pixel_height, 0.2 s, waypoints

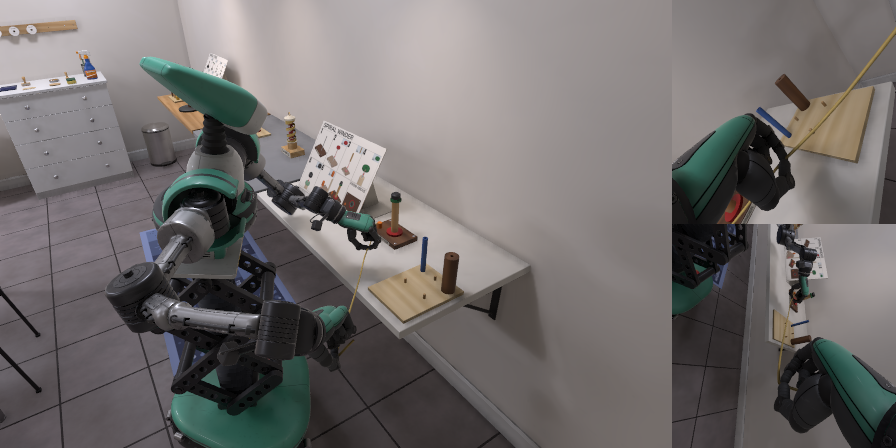R -19 576 513, 43 90 2, 2 -4 100, 0, tips 17 40 107, 19 53 109, 7 45 63, -10 43 56, -22 42 51. L 72 744 1073, 31 95 -2, -92 31 22, 0, tips 18 -39 106, 19 -51 108, 7 -44 64, -10 -40 58, -21 -40 52. Base. Camera 840, -2 52 86, 100 4 0

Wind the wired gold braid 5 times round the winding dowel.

R338344283500500500500t501512492i503488492m500500500r500500500l501498502 L379246105500500500500t501492495i502508495m500499499r500500500l500499499 B500500500
